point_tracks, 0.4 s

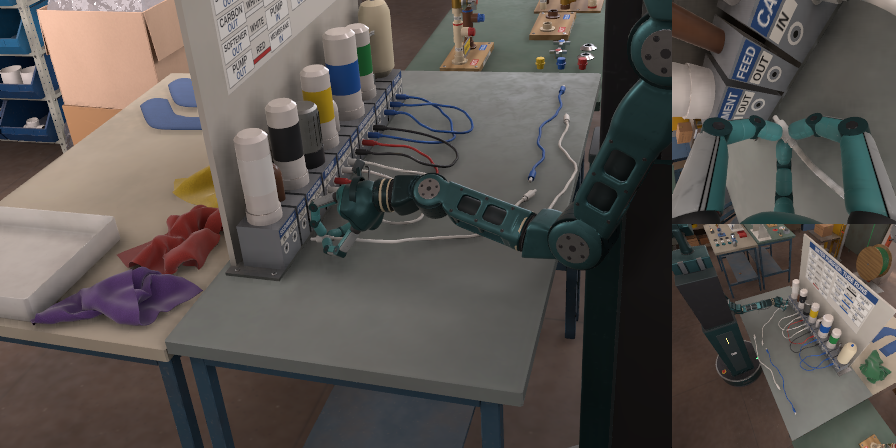R -24 28 1577, -61 53 59, 73 68 13, 11, tips 0 -11 135, 13 7 135, -13 7 135. Base. Camera 850, -12 -86 -50
0: (362.4, 202.5, 1.506)
1: (316.1, 232.3, 1.575)
2: (328.0, 243.4, 1.579)
3: (0.000, -0.011, 0.135)
4: (0.013, 0.007, 0.135)
5: (-0.013, 0.007, 0.135)
base: (0.000, 0.000, 0.000)

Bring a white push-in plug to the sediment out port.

0: (359.8, 203.6, 1.507)
1: (314.4, 234.0, 1.575)
2: (322.1, 241.4, 1.578)
3: (0.000, -0.009, 0.134)
4: (-0.007, 0.003, 0.121)
5: (0.007, 0.002, 0.119)
